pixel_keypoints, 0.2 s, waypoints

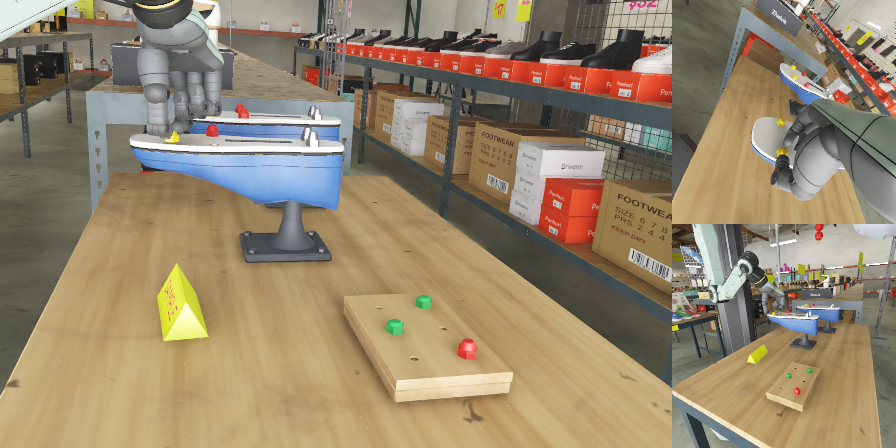R -204 -108 779, -6 96 29, 16 -27 95, 8, tips 22 37 128, 24 76 131, 8 53 89, -14 49 79. Base. Camera 297, 6 -96 -29

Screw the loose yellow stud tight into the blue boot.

R337227501335376504342372498t500502500i500497500m500500499r500500500 B500500500
